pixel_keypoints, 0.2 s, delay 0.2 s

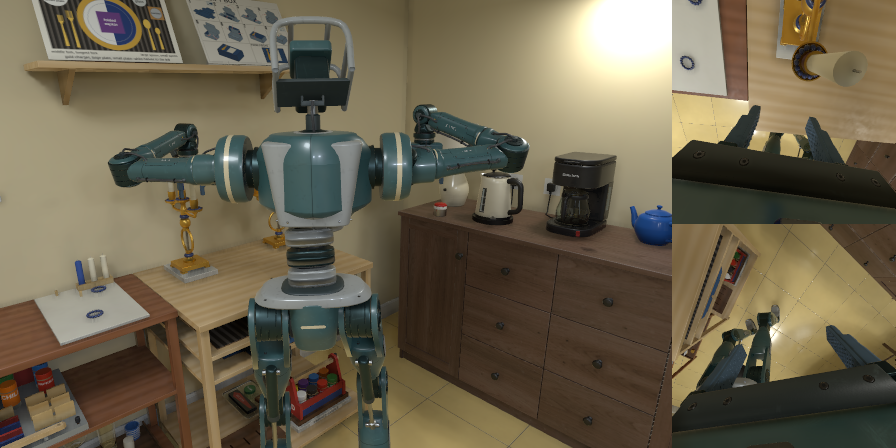R 281 -142 1470, 1 96 28, 100 -1 -1, 110. L -504 -108 1585, 1 95 30, 81 -18 55, 63. Base. Camera 696, -2 -96 -28

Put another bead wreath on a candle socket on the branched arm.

R586378500565434500605433500 L353402500368450500344455500 B424544564
